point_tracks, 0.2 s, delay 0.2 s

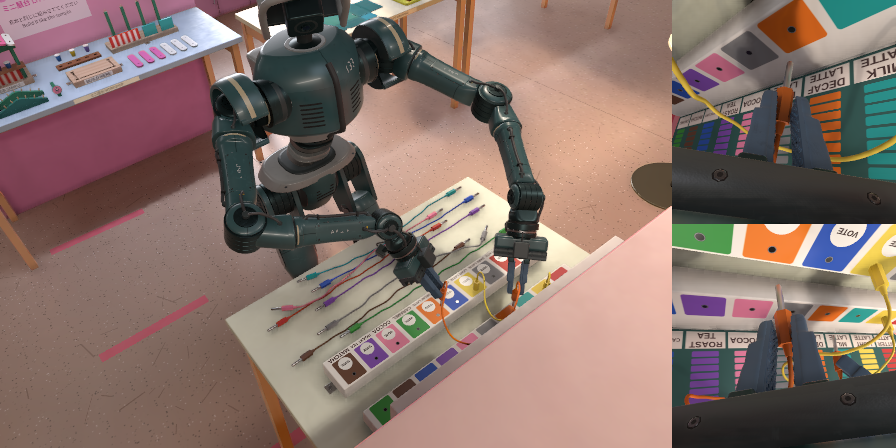R 234 151 1249, 61 72 33, 42 -65 64, 13. L 407 146 1233, -6 99 14, 96 9 -26, 13. Base. Camera 1119, -9 -72 -68
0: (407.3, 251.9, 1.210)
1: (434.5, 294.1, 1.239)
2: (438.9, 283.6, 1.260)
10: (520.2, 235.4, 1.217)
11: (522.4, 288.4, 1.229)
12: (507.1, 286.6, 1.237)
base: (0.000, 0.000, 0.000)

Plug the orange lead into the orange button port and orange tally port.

0: (403.7, 260.8, 1.231)
1: (433.0, 299.3, 1.262)
2: (435.6, 292.9, 1.275)
10: (518.6, 242.7, 1.240)
11: (517.4, 294.7, 1.250)
12: (508.3, 293.6, 1.255)
